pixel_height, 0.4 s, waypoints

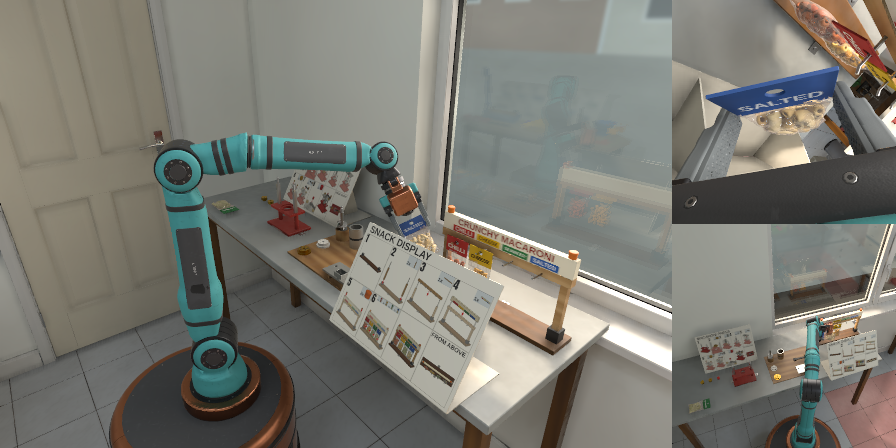R 214 557 1163, 42 84 -34, 90 -42 8, 73. Base. Camera 779, -1 42 91, 100 2 0

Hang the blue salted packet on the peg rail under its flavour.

R459233275537550506493 B500500500
